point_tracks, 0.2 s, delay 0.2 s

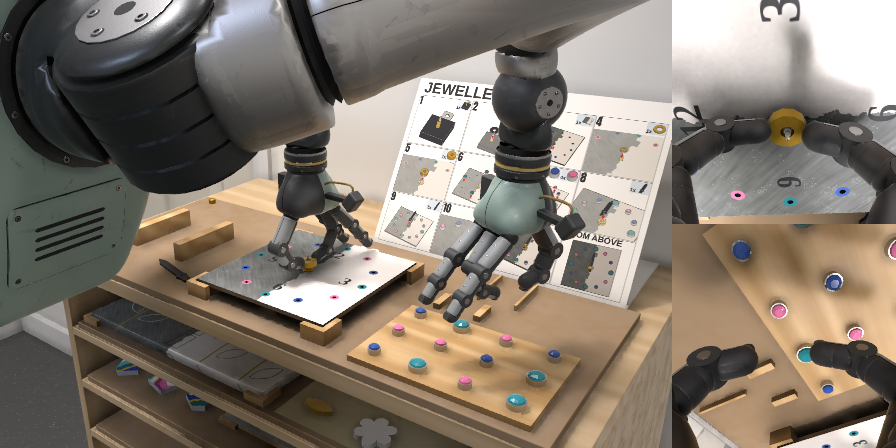R 204 82 808, 0 93 37, -88 18 -44, 31, tips 0 -25 129, 23 102 129, 0 24 131, -23 102 129. L -40 60 1004, 1 93 36, -69 27 -67, 18, tips 0 20 128, 23 -103 129, 0 -15 130, -23 -99 132. Base. Camera 465, -1 -93 -36
0: (517.7, 196.5, 0.763)
1: (524.3, 287.5, 0.819)
2: (490.9, 297.2, 0.796)
3: (0.000, -0.025, 0.129)
4: (0.023, 0.102, 0.129)
5: (0.000, 0.024, 0.131)
6: (-0.023, 0.102, 0.129)
10: (305.5, 185.9, 0.961)
11: (298.5, 267.7, 0.992)
12: (317.2, 259.8, 1.017)
13: (0.000, 0.020, 0.128)
14: (0.023, -0.103, 0.129)
15: (0.000, -0.015, 0.130)
16: (-0.023, -0.099, 0.132)
base: (0.000, 0.000, 0.000)

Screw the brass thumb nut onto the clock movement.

0: (517.5, 196.5, 0.763)
1: (524.1, 287.6, 0.819)
2: (490.9, 297.3, 0.796)
3: (0.000, -0.025, 0.130)
10: (306.3, 188.7, 0.963)
11: (301.3, 268.0, 1.000)
12: (315.6, 264.7, 1.011)
13: (0.000, 0.008, 0.122)
14: (0.023, -0.103, 0.128)
15: (0.000, 0.005, 0.118)
16: (-0.023, -0.103, 0.128)
